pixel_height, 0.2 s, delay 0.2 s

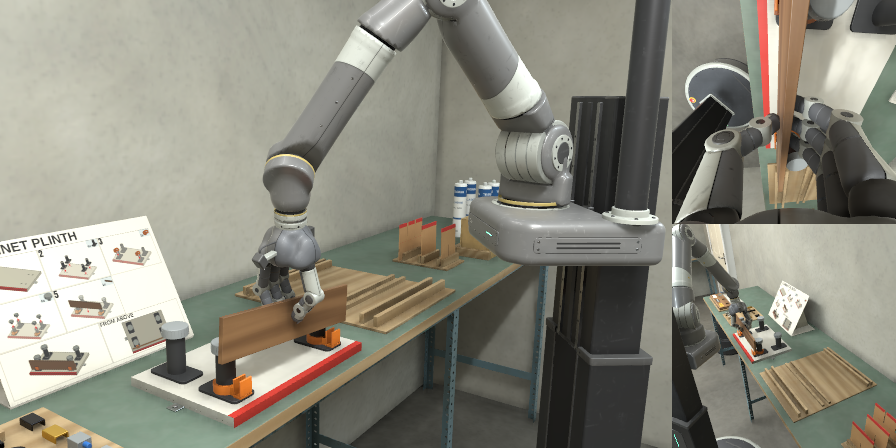R -81 400 1130, -1 99 17, -82 -10 56, 4, tips 0 -15 175, 30 11 178, 0 12 178, -30 13 178. Base. Camera 535, 0 20 98, 100 -1 0

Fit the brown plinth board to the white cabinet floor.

R291314126502499503496t500516493i500489495m500491496r500490496 B500500500
